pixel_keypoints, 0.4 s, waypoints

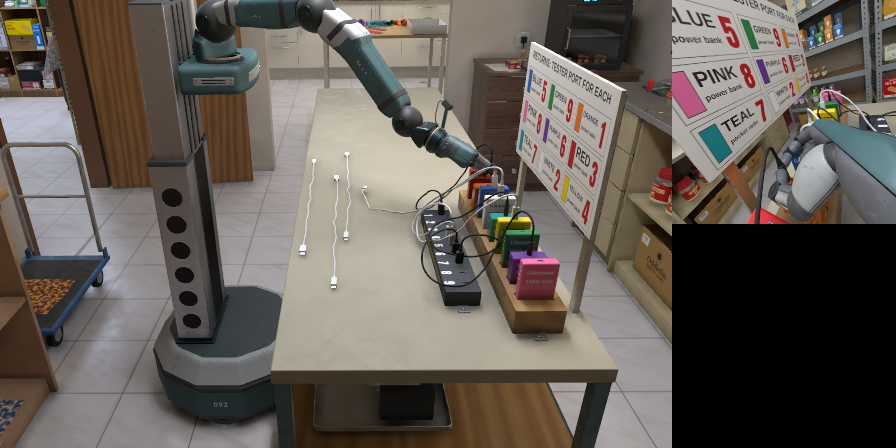R 377 -133 1340, 85 38 35, 16 45 -88, 0, tips 18 35 106, 20 55 108, 7 45 63. Base. Camera 639, -1 -89 -45

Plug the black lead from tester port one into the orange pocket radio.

R616393501653422503657427498t501505498i501495497m500500501 B500500500
